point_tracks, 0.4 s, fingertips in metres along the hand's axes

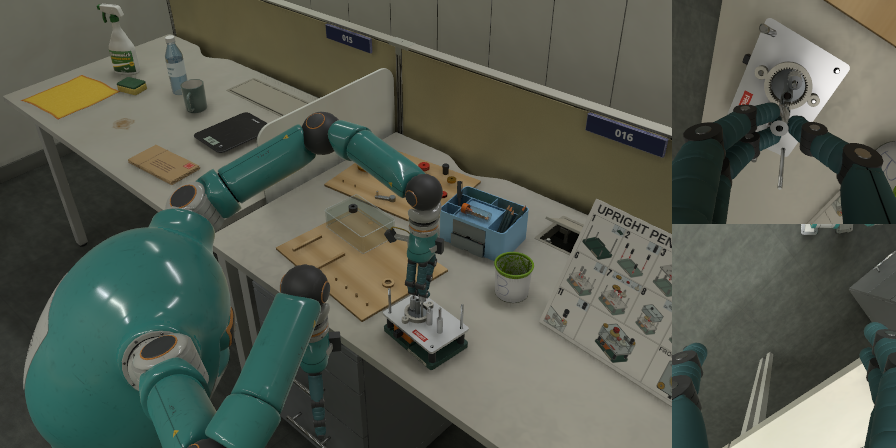R -29 284 1257, 7 80 59, -6 -59 81, 126, tips 0 -75 146, 12 74 147, -12 74 147. L 184 134 1579, 6 83 55, 48 -51 72, 4, tips 0 11 146, 12 -11 146, -12 -10 147. Base. Camera 1196, -7 -80 -59
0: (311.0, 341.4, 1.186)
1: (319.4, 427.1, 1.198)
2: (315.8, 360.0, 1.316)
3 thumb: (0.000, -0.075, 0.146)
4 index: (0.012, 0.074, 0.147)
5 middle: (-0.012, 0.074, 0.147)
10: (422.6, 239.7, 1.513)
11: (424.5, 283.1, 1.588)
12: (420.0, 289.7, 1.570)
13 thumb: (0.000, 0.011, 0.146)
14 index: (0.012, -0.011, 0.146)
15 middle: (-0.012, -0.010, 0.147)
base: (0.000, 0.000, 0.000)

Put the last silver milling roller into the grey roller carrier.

0: (311.0, 341.5, 1.186)
1: (319.4, 427.1, 1.198)
2: (315.8, 360.0, 1.316)
10: (422.5, 241.3, 1.515)
11: (424.1, 285.1, 1.588)
12: (420.3, 290.5, 1.574)
13 thumb: (0.000, 0.006, 0.144)
14 index: (0.012, -0.008, 0.145)
15 middle: (-0.012, -0.006, 0.145)
